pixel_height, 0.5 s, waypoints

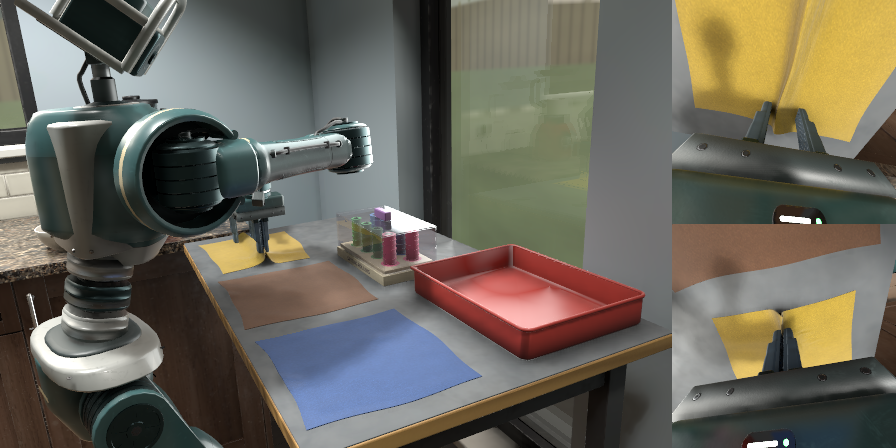R -193 370 1169, 0 100 0, -92 0 -40, 2. L -267 392 1340, 0 100 1, -91 0 -41, 35. Base. Camera 406, -2 27 96, 100 6 0

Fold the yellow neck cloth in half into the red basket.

R262246035500500500498 L243237011500499500491 B500500500
